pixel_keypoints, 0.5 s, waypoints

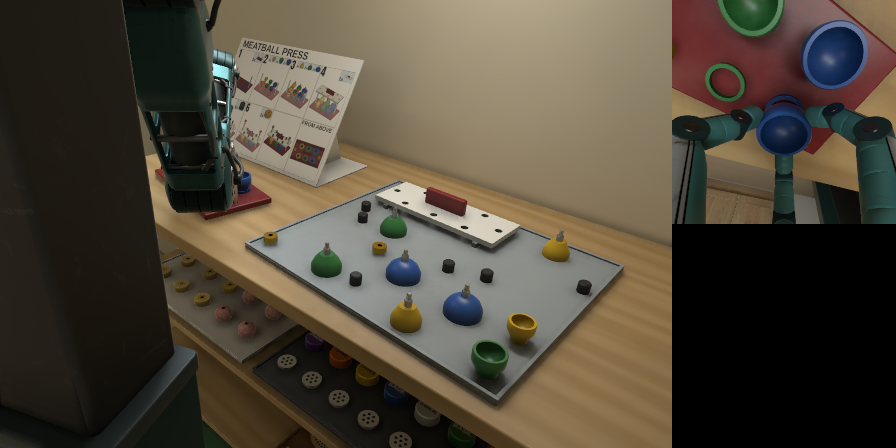R -264 -92 1029, -4 88 47, 62 39 -68, 43, tips 0 -30 152, 26 15 152, -26 15 152. Base. Camera 468, 3 -88 -47

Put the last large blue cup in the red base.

R366354505366433500376445511t500512496i483491493m517491493 B500500500
